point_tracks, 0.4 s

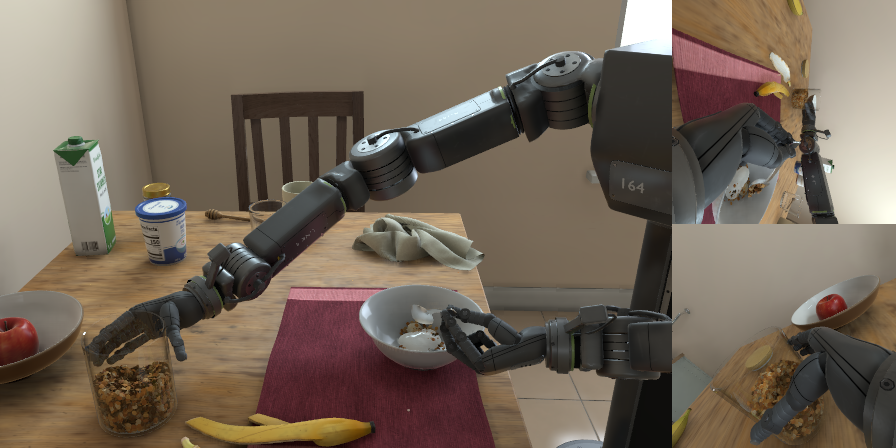R -261 169 785, -14 63 -76, -99 -4 15, 81, tips 13 -24 96, 18 98 100, 3 98 100, -11 97 98, -23 88 85. L 143 115 755, -72 -56 42, 65 -76 10, 0, tips 14 -35 104, 20 -42 105, 5 -44 105, -9 -36 47, -18 -35 43. Camera 539, -2 -92 -40
0: (165.0, 287.8, 0.877)
1: (169.4, 356.6, 0.778)
2: (96.2, 351.4, 0.793)
3: (0.013, -0.024, 0.096)
4: (0.018, 0.098, 0.100)
5: (0.003, 0.098, 0.100)
6: (-0.011, 0.097, 0.098)
7: (-0.023, 0.088, 0.085)
10: (532.7, 379.4, 0.705)
11: (455.2, 309.1, 0.756)
12: (445.2, 321.5, 0.754)
13: (0.014, -0.035, 0.104)
14: (0.020, -0.042, 0.105)
15: (0.005, -0.044, 0.105)
16: (-0.009, -0.036, 0.047)
17: (-0.018, -0.035, 0.043)

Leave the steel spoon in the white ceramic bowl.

0: (170.2, 279.9, 0.890)
1: (175.8, 345.8, 0.791)
2: (103.5, 341.5, 0.805)
3: (0.013, -0.028, 0.092)
4: (0.018, 0.107, 0.093)
5: (0.003, 0.107, 0.094)
6: (-0.010, 0.107, 0.090)
7: (-0.025, 0.103, 0.072)
10: (508.1, 388.1, 0.688)
11: (452.2, 304.6, 0.757)
12: (438.9, 313.1, 0.754)
13: (0.022, -0.073, 0.076)
14: (0.013, -0.020, 0.093)
15: (0.003, -0.026, 0.093)
16: (-0.009, -0.036, 0.046)
